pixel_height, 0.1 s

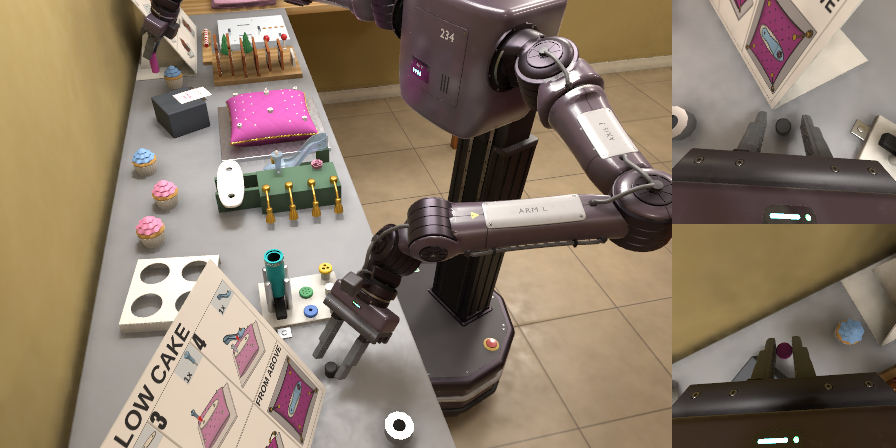R -508 566 1342, -51 86 10, 18 0 98, 20. L -12 706 463, -49 73 -47, -69 0 73, 42. Base. Camera 740, -1 66 75, 100 1 0

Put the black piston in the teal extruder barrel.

R152056179500489500498 L331364024500500501473 B500500500
